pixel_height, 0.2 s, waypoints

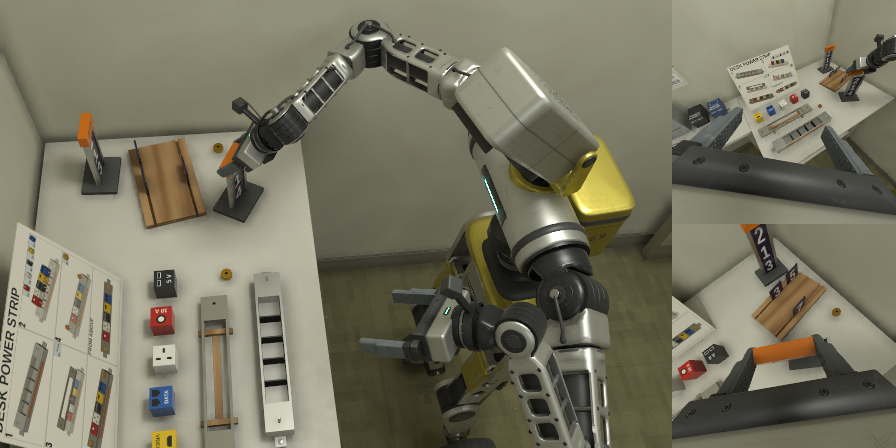R -154 1231 972, -59 78 20, 33 0 94, 75. L 133 978 471, -82 50 28, 47 30 83, 110. Base. Camera 1450, 5 83 55, 100 -6 0

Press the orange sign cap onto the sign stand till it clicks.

R240149215500506500490 B500500500
